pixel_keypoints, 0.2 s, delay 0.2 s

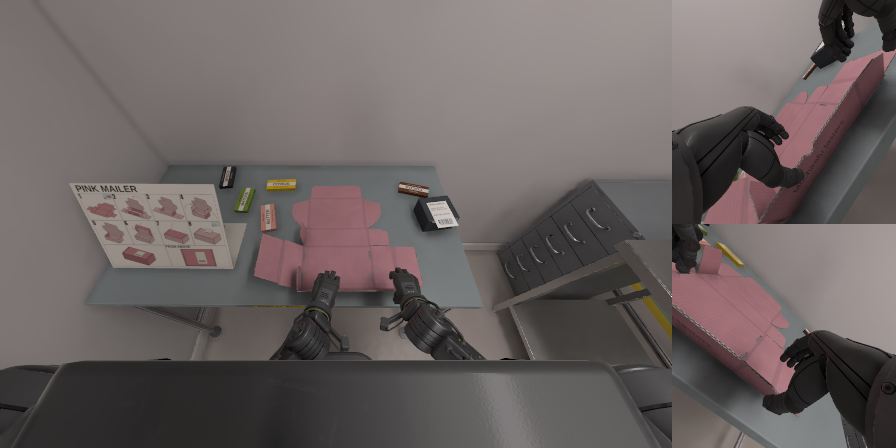R 169 186 650, 0 37 93, -2 -93 37, 50, tips 13 8 104, 17 71 105, 3 71 105, -10 71 102, -23 73 92. L -14 188 639, 0 21 98, -32 93 -20, 43, tips 13 -11 104, 17 -68 106, 4 -67 105, -10 -68 103, -23 -70 92. Base. Head 0 56. Camera 736, 0 -56 -83

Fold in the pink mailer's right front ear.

R571586500560615497556574503t500500500i500500500m500500500r500499500l500500500 L495603502492616500500579503t500501500i500500499m500499500r500500500l500500499 B500500500
